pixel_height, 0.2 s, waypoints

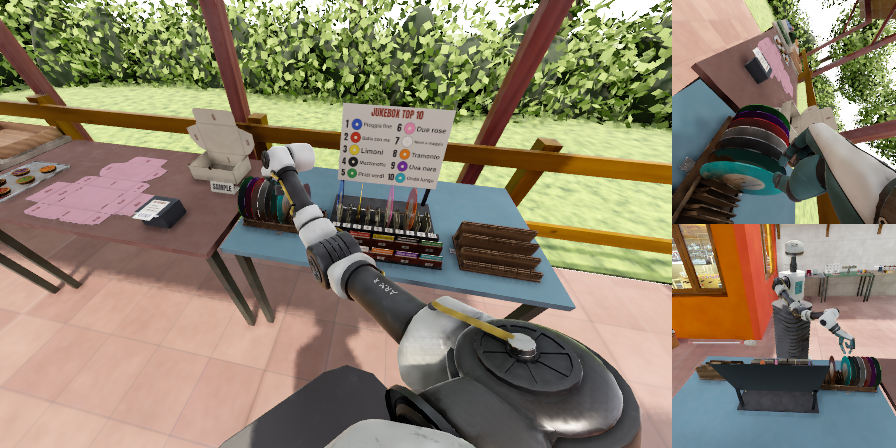R -199 468 669, 0 89 45, -94 -16 31, 3, tips 15 34 124, 16 60 125, 7 44 74, -10 40 66, -21 39 60. Base. Head -32 43. Camera 680, 1 70 71, 100 -2 0

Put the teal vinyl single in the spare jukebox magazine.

R277185207500500500500t500500500i500500500m500500500r500500500l500500500 B500500500
